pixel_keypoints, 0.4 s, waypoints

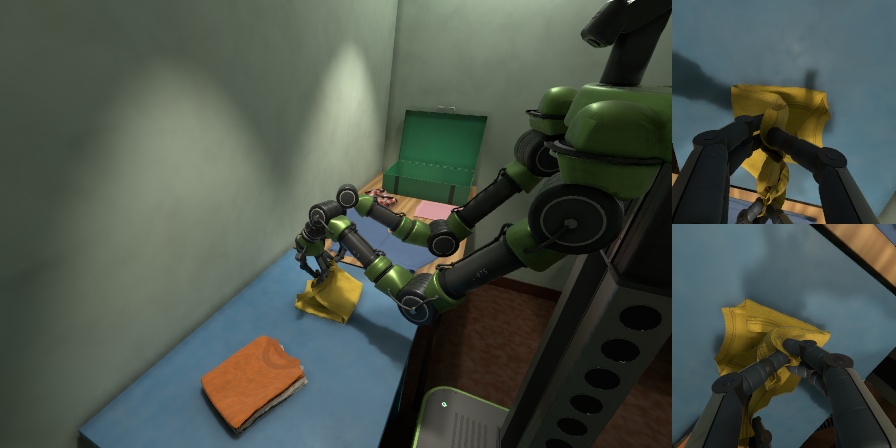R -8 122 1097, 11 91 40, 99 -15 7, 0, tips 0 -4 144, 12 7 147, -12 10 142. L -70 171 997, 10 91 40, -91 -8 41, 0, tips 0 -9 138, 12 -22 146, -12 -23 147. Base. Camera 742, 2 -89 -46

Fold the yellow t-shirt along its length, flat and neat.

R482517525483561524488560524t500524484i500475486m500491496 L461539536464586535468587535t500490493i500520492m500521492 B499500500
